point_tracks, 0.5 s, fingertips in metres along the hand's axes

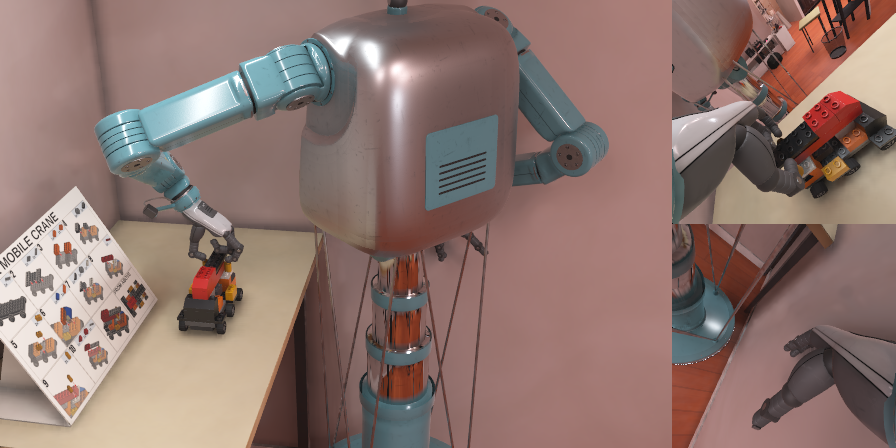R 306 72 2061, 42 83 37, -77 11 63, 96, tips 15 -12 123, 21 106 124, 4 106 125. L -254 82 1805, 0 90 44, -98 -8 16, 25, tips 17 -19 106, 17 -75 107, 6 -43 74. Base. Camera 982, -1 -89 -45
0: (442.8, 211.1, 2.017)
1: (482.3, 250.4, 2.025)
2: (440.9, 254.7, 2.097)
3 thumb: (0.015, -0.012, 0.123)
4 index: (0.021, 0.106, 0.124)
5 middle: (0.004, 0.106, 0.125)
10: (211.3, 210.6, 1.751)
11: (205.0, 260.8, 1.808)
12: (225.4, 262.6, 1.801)
13 thumb: (0.017, -0.019, 0.106)
14 index: (0.017, -0.075, 0.107)
15 middle: (0.006, -0.043, 0.074)
base: (0.000, 0.000, 0.000)

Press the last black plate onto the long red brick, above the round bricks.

0: (442.8, 211.0, 2.017)
1: (482.3, 250.3, 2.025)
2: (440.8, 254.7, 2.097)
10: (210.8, 205.6, 1.746)
11: (204.3, 256.0, 1.803)
12: (225.1, 257.8, 1.796)
14 index: (0.017, -0.076, 0.108)
